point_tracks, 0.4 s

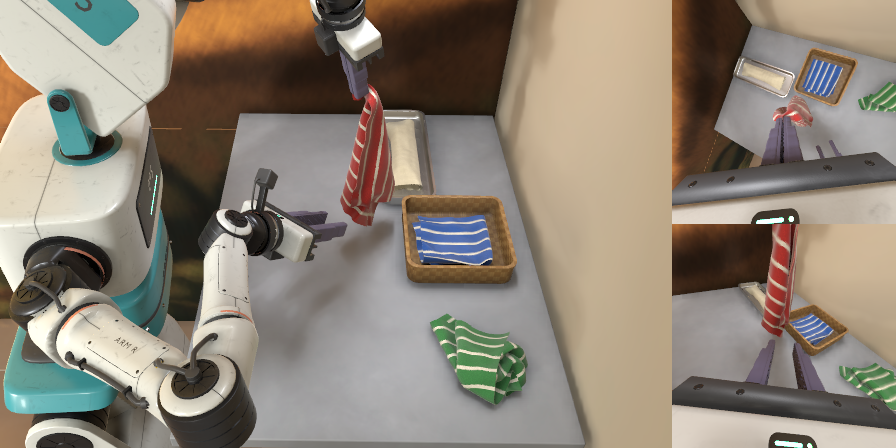R -11 0 1135, 56 -7 83, 76 43 -48, 33. L 38 -226 1081, 16 44 88, 51 73 -46, 2. Base. Camera 938, 0 -73 -68
0: (285.7, 228.0, 1.036)
1: (317.3, 216.4, 1.148)
2: (340.7, 229.7, 1.122)
10: (347.3, 36.0, 0.975)
11: (361.4, 90.7, 1.076)
12: (354.4, 82.2, 1.086)
base: (0.000, 0.000, 0.000)

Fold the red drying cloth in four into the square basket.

0: (284.4, 216.6, 1.061)
1: (324.0, 206.5, 1.165)
2: (344.0, 221.6, 1.135)
10: (347.4, 35.9, 0.975)
11: (361.5, 90.9, 1.076)
12: (354.3, 82.1, 1.087)
